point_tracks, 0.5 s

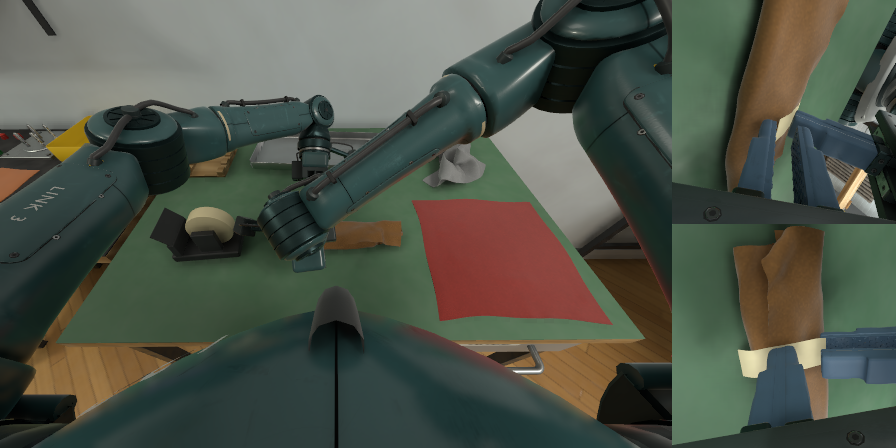R -45 28 470, 0 12 99, -13 -98 12, 0. L -44 -11 488, -1 100 2, 11 2 -99, 14. Base. Head 0 50. Camera 1228, 0 -64 -77
0: (303.7, 232.0, 0.351)
1: (312.5, 242.3, 0.469)
2: (311.4, 232.1, 0.471)
10: (313.8, 158.4, 0.486)
11: (313.6, 217.8, 0.472)
12: (313.3, 217.8, 0.505)
base: (0.000, 0.000, 0.000)
head: (0.001, 0.872)

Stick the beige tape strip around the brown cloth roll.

0: (303.9, 232.1, 0.353)
1: (312.7, 242.3, 0.471)
2: (311.5, 232.2, 0.473)
10: (313.9, 157.0, 0.491)
11: (313.7, 215.8, 0.476)
12: (313.4, 216.0, 0.510)
head: (0.003, 0.872)
